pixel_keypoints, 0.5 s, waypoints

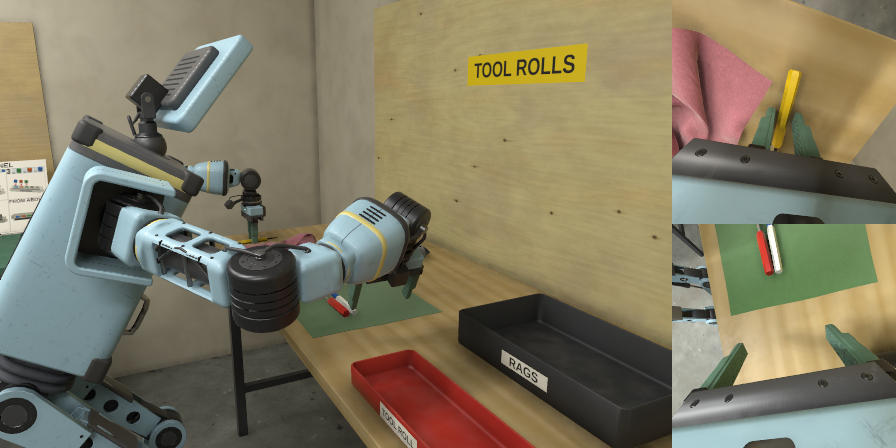R 89 145 1072, -15 75 64, 92 -13 37, 110. L -287 51 1867, 1 97 23, -43 -20 88, 25. Base. Camera 501, -2 -97 -24

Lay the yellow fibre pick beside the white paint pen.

L415470500416519497418522503 B500500500
